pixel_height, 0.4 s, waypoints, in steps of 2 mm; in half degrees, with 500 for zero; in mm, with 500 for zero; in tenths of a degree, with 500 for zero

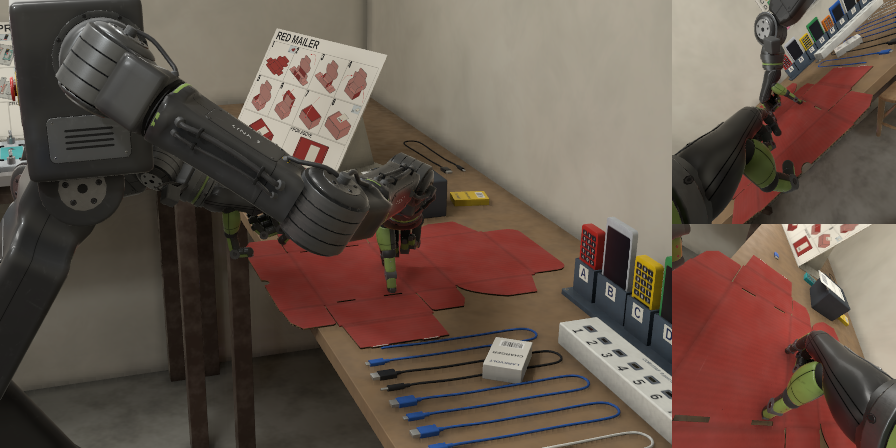R 82 657 1537, 0 100 2, -4 -2 100, 64, tips 15 -9 124, 15 97 126, 6 44 71, -10 40 63, -21 39 57. L -113 616 1522, 36 93 0, -93 36 -2, 27, tips 16 -18 106, 16 -76 108, 6 -44 74, -10 -40 66, -22 -39 60. Base. Camera 1471, 0 35 94, 100 1 0

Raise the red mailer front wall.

R387279400499501500485t500516503i500487502m500500495r500500496l500500497 L279284404502469493499t500501500i500500500m500500500r500500499l500500499 B500500500
